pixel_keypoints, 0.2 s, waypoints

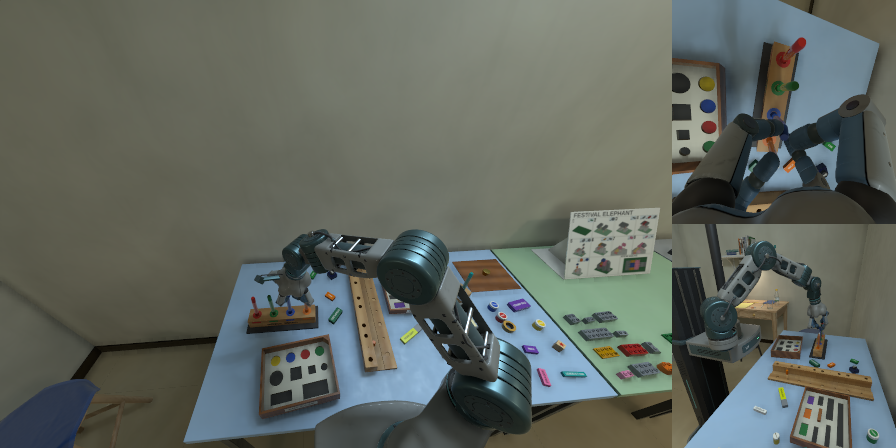R -159 238 754, -27 64 72, 47 -56 68, 9, tips 0 -14 157, 21 0 124, 0 14 158, -21 0 125. Base. Camera 1570, 0 -79 -61

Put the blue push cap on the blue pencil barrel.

R456578504450607507454601498t500504499i500500500m500493497r499500500 B500500500
